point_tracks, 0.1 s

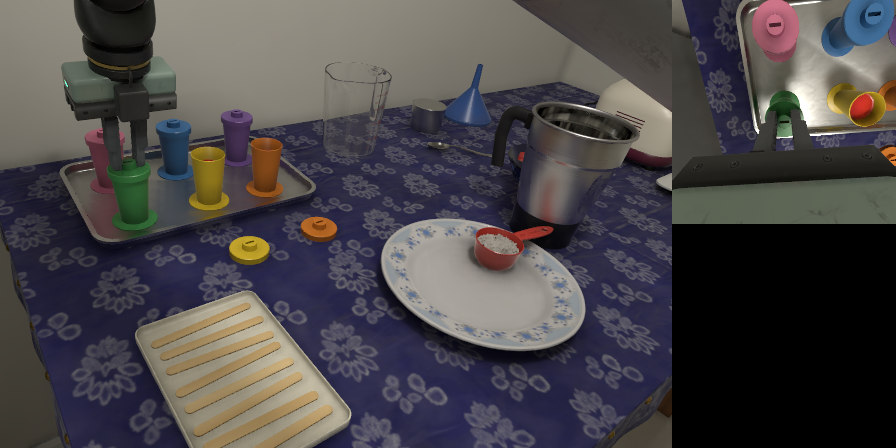R -264 -84 632, -20 74 64, 80 -24 54, 17. Base. Camera 400, 12 -83 -54
0: (119.3, 66.3, 0.556)
1: (110.5, 158.6, 0.622)
2: (141.0, 153.5, 0.642)
base: (0.000, 0.000, 0.000)

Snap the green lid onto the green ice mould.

0: (119.0, 64.0, 0.555)
1: (117.5, 155.5, 0.626)
2: (133.9, 152.8, 0.636)
